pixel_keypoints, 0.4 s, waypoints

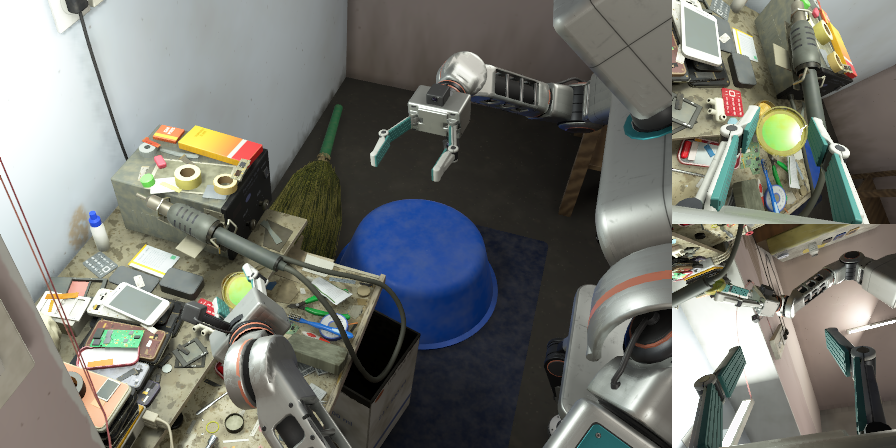R 117 -100 1133, -45 67 -59, 89 26 -38, 97. L -156 105 1075, -25 -29 92, 66 -75 -5, 59. Camera 1036, 1 -70 -71

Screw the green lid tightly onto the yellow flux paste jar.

R550408475490465474548487474 L437684484430575457417628484
